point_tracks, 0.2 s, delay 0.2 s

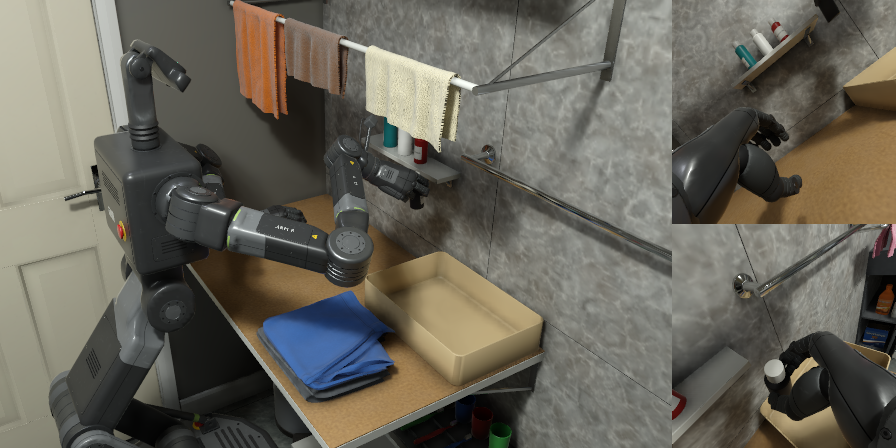R 197 -91 1612, 48 28 83, 79 28 -55, 29, tips 15 23 125, 24 67 125, 6 67 125, -10 43 56, -22 42 51. L -115 31 1840, 63 54 56, -69 72 7, 50, tips 15 -14 124, 21 -79 125, 4 -80 125, -13 -80 122, -27 -82 109. Base. Camera 1806, -1 -89 -46
0: (394.9, 169.5, 1.513)
1: (405.8, 184.0, 1.626)
2: (422.8, 188.9, 1.599)
3: (0.015, 0.023, 0.125)
4: (0.024, 0.067, 0.125)
5: (0.006, 0.067, 0.125)
6: (-0.010, 0.043, 0.056)
7: (-0.022, 0.042, 0.051)
10: (265.2, 210.9, 1.772)
11: (285.9, 243.0, 1.842)
12: (302.8, 225.1, 1.837)
13: (0.015, -0.014, 0.124)
14: (0.021, -0.079, 0.125)
15: (0.004, -0.080, 0.125)
16: (-0.013, -0.080, 0.122)
17: (-0.027, -0.082, 0.109)
base: (0.000, 0.000, 0.000)

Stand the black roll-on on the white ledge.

0: (401.0, 140.0, 1.502)
1: (409.6, 155.6, 1.616)
2: (422.3, 158.1, 1.601)
3: (0.017, 0.044, 0.118)
4: (0.023, 0.057, 0.122)
5: (0.006, 0.056, 0.121)
7: (-0.021, 0.042, 0.051)
10: (265.2, 210.7, 1.772)
11: (285.9, 242.9, 1.842)
12: (302.8, 224.9, 1.837)
14: (0.021, -0.080, 0.126)
